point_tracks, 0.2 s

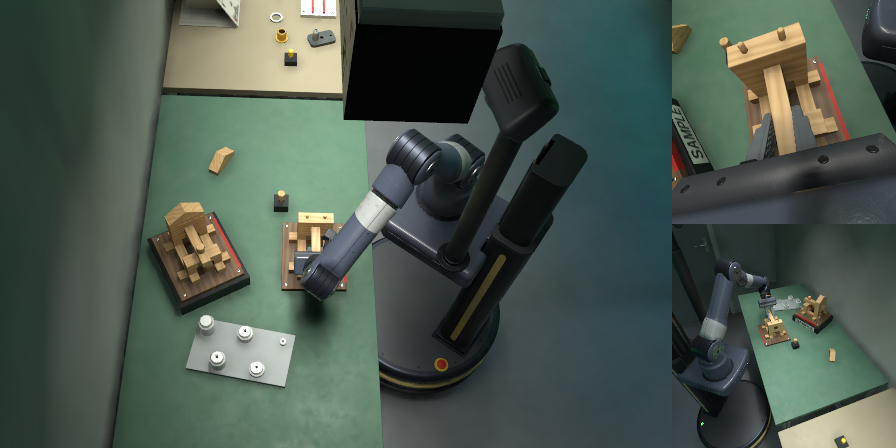R -50 70 1716, -7 -24 97, 100 2 7, 22. Base. Camera 1620, 8 -51 -86
0: (317.0, 265.4, 1.600)
1: (306.7, 250.9, 1.714)
2: (323.2, 251.1, 1.717)
base: (0.000, 0.000, 0.000)

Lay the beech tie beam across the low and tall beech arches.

0: (317.0, 263.9, 1.602)
1: (309.1, 249.6, 1.717)
2: (320.8, 249.7, 1.719)
